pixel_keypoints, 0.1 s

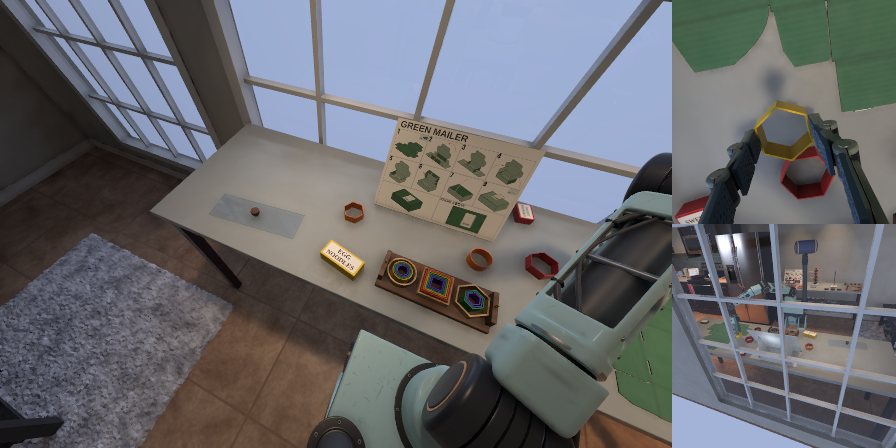R 737 105 673, -1 56 83, -34 78 -53, 57. Base. Camera 710, 0 -57 -82

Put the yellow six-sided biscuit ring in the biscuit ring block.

R802523466752541467760573472 B500500500
